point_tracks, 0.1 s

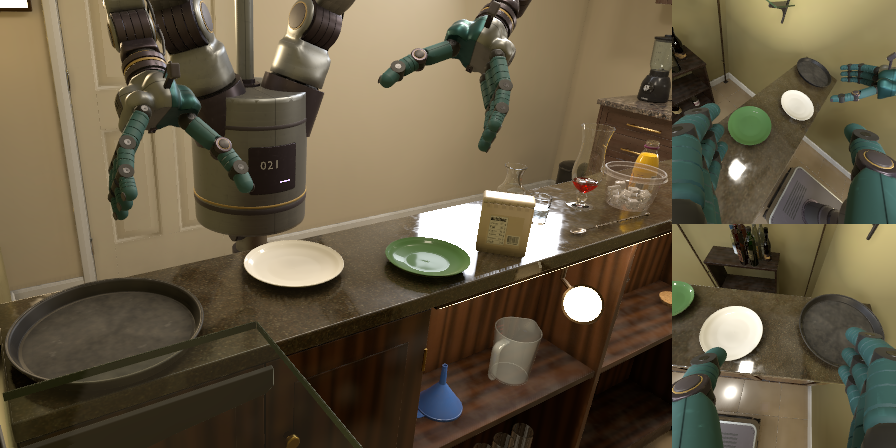R -270 -66 1021, 37 89 -25, -79 16 -59, 200, tips 0 -115 233, 37 113 235, 0 113 235, -37 113 235. L 212 -243 1144, -54 77 -35, -84 -50 19, 202, tips 0 120 232, 37 -117 234, 0 -117 234, -37 -117 234. Camera 525, 5 -91 -40
0: (165.8, 130.0, 1.051)
1: (239.7, 179.4, 1.086)
2: (123.9, 194.9, 0.957)
3: (0.000, -0.115, 0.233)
4: (0.037, 0.113, 0.235)
5: (0.000, 0.113, 0.235)
6: (-0.037, 0.113, 0.235)
10: (466.4, 63.1, 1.187)
11: (392.3, 77.8, 1.165)
12: (488.6, 128.5, 1.123)
13: (0.000, 0.120, 0.232)
14: (0.037, -0.117, 0.234)
15: (0.000, -0.117, 0.234)
16: (-0.037, -0.117, 0.234)

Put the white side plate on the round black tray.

0: (170.4, 130.3, 1.052)
1: (244.4, 179.9, 1.087)
2: (128.1, 195.5, 0.957)
3: (0.000, -0.117, 0.232)
10: (466.8, 62.4, 1.188)
11: (392.6, 76.9, 1.166)
12: (488.7, 127.6, 1.124)
